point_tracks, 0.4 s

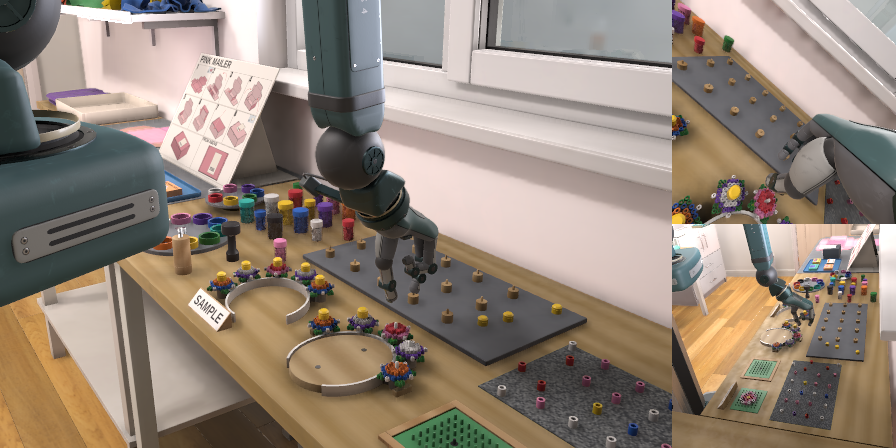R 90 85 913, -3 92 40, 80 -21 56, 14, tips 15 26 124, 15 67 126, 7 43 74. Camera 1207, -1 -94 -34
0: (409.7, 202.7, 0.865)
1: (393.4, 290.3, 0.903)
2: (412.2, 283.5, 0.922)
3: (0.015, 0.026, 0.124)
4: (0.015, 0.067, 0.126)
5: (0.007, 0.043, 0.074)

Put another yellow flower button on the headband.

0: (470.3, 204.3, 0.889)
1: (463.6, 294.5, 0.912)
2: (478.6, 286.9, 0.934)
3: (0.015, 0.027, 0.124)
4: (0.016, 0.067, 0.125)
5: (0.007, 0.043, 0.073)
